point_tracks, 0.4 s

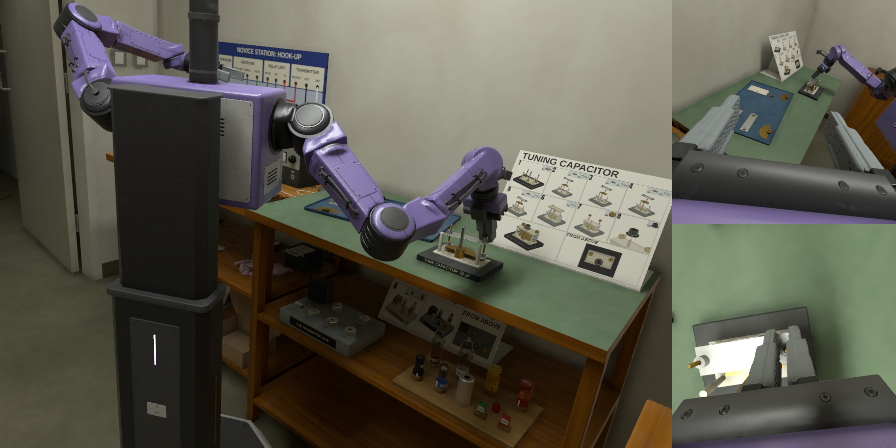R 384 27 1312, 23 79 57, 77 21 -60, 13. L -318 -457 1600, 93 33 -14, -24 30 -92, 94. Base. Camera 511, 9 -94 -32
0: (483.3, 195.1, 1.243)
1: (480.5, 232.3, 1.322)
2: (492.7, 235.2, 1.302)
10: (197.6, 63.8, 1.617)
11: (224.2, 75.8, 1.548)
12: (239.9, 74.6, 1.653)
base: (0.000, 0.000, 0.000)

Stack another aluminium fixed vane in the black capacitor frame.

0: (483.0, 199.8, 1.246)
1: (482.2, 237.1, 1.322)
2: (489.6, 239.0, 1.310)
10: (197.5, 64.0, 1.617)
11: (224.0, 76.0, 1.548)
12: (239.8, 74.7, 1.653)
